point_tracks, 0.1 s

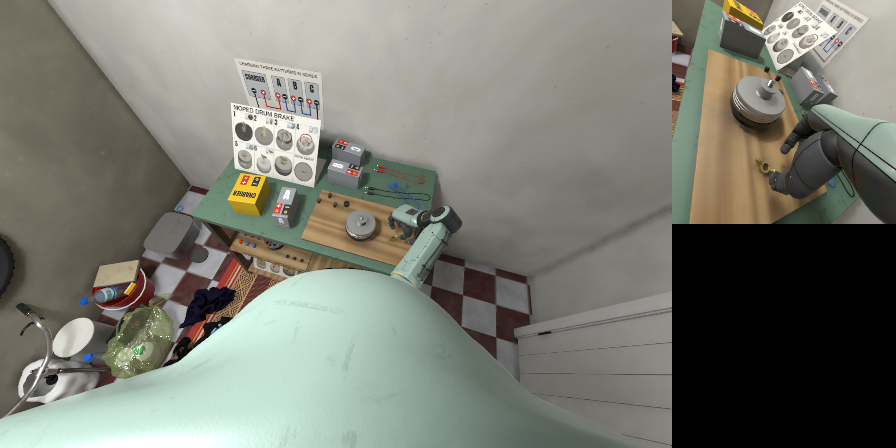R 242 28 977, 0 51 86, -54 -73 43, 20, tips 19 29 148, 20 83 150, 8 52 90, -13 48 80. Camera 928, 0 -51 -86
0: (403.6, 213.6, 0.873)
1: (399.6, 233.9, 0.968)
2: (393.1, 226.4, 0.985)
3: (0.019, 0.029, 0.148)
4: (0.020, 0.083, 0.150)
5: (0.008, 0.052, 0.090)
6: (-0.013, 0.048, 0.080)

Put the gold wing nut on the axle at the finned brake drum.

0: (402.1, 215.7, 0.883)
1: (398.2, 235.5, 0.977)
2: (392.0, 228.3, 0.994)
4: (0.020, 0.081, 0.150)
5: (0.007, 0.052, 0.090)
6: (-0.013, 0.048, 0.079)
